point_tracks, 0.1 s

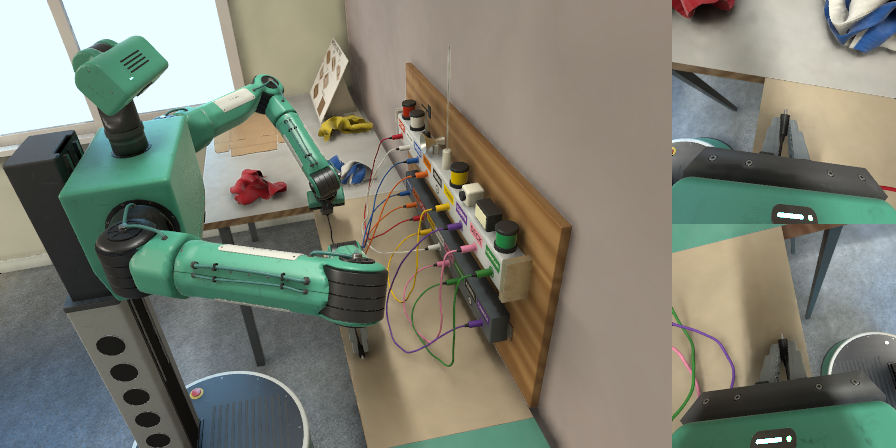R 56 282 1174, 16 99 -1, -98 16 -6, 13. L -31 -44 1660, 1 36 93, 99 -16 5, 12. Base. Camera 913, -10 -82 -56
0: (350.7, 294.2, 1.175)
1: (366.4, 344.7, 1.175)
2: (352.4, 347.2, 1.173)
10: (324.6, 194.2, 1.548)
11: (330.5, 208.6, 1.661)
12: (320.6, 210.2, 1.659)
base: (0.000, 0.000, 0.000)

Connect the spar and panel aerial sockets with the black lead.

0: (348.7, 290.0, 1.168)
1: (363.5, 340.7, 1.168)
2: (354.8, 342.6, 1.166)
10: (324.3, 190.7, 1.525)
11: (329.1, 205.9, 1.637)
12: (322.9, 206.7, 1.637)
